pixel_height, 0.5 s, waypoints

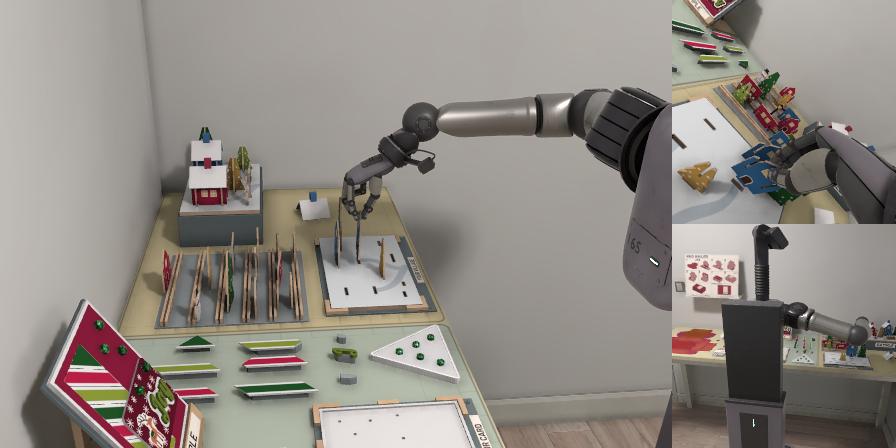R 51 507 1113, -7 100 -3, -99 -7 -9, 0, tips 13 33 104, 20 45 105, 5 44 105, -8 36 48. Base. Camera 614, 1 43 90, 100 -1 0

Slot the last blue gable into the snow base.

R358214103501498499500t501510496i499496498m500494497r500500500 B500500500
